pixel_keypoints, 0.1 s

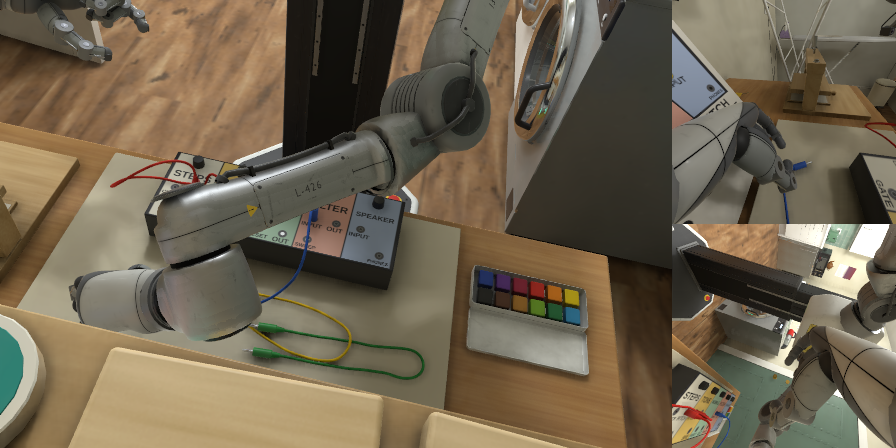R -282 -244 794, 80 59 8, 44 -68 59, 39, tips 13 13 128, 16 89 130, 6 47 80, -11 44 72. L -263 80 742, -20 8 98, 97 -12 21, 9, tips 17 -32 122, 18 -69 123, 7 -47 80, -11 -43 72. Base. Camera 1466, 10 -62 -78

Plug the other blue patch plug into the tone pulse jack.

R214145500274242500303209500 L276602513305596512277602511t500500500
